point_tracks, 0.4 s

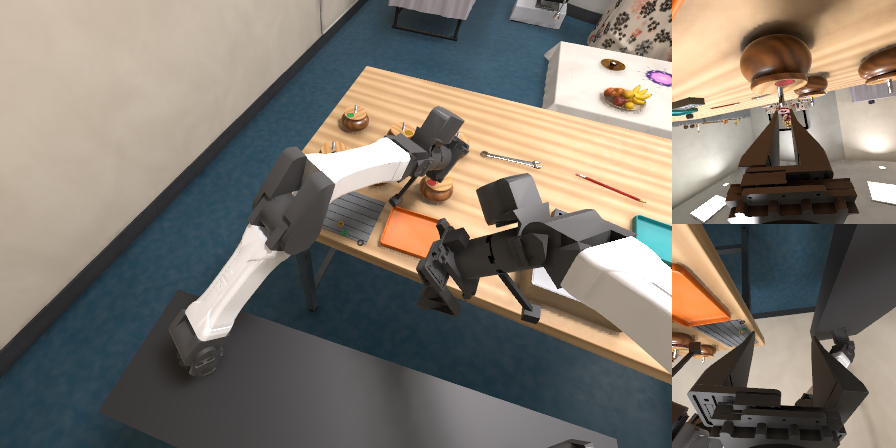R 168 114 544, -61 28 74, -49 59 -64, 75. L 263 -132 765, 64 -17 75, -63 -67 38, 15. Camera 1495, 0 -56 -83
0: (497.8, 277.1, 0.455)
1: (437.2, 269.1, 0.574)
2: (421.4, 308.3, 0.513)
10: (419.8, 172.4, 0.675)
11: (435.1, 165.8, 0.772)
12: (446.0, 174.4, 0.758)

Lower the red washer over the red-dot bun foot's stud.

0: (497.8, 277.0, 0.455)
1: (437.1, 269.0, 0.574)
2: (421.4, 308.2, 0.513)
10: (419.7, 173.3, 0.679)
11: (435.0, 166.8, 0.776)
12: (445.5, 175.3, 0.762)
